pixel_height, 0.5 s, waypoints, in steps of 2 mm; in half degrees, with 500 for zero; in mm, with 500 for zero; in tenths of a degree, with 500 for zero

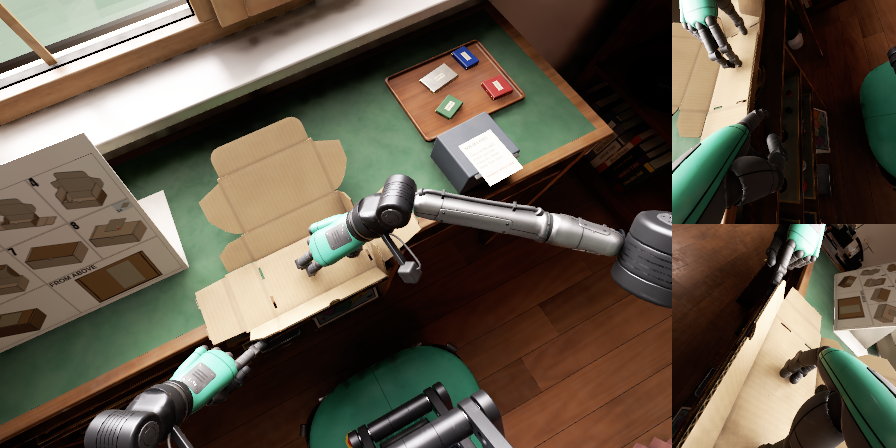R -38 679 192, -6 99 12, -93 -1 -37, 77, tips 15 0 124, 23 92 125, 6 93 125, -10 40 66, -21 39 59. L -222 688 -33, -11 98 -18, -55 -21 -81, 0, tips 32 -83 88, 26 -143 97, 6 -40 64, -10 -38 59, -21 -38 54. Base. Camera 1476, -4 93 36, 100 5 0

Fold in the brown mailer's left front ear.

R332259395499500498502t500500500i501505500m500500500r500500500l500500500 L211362405498516501500t500500500i500500499m500500500r500499500l500500500 B500500500
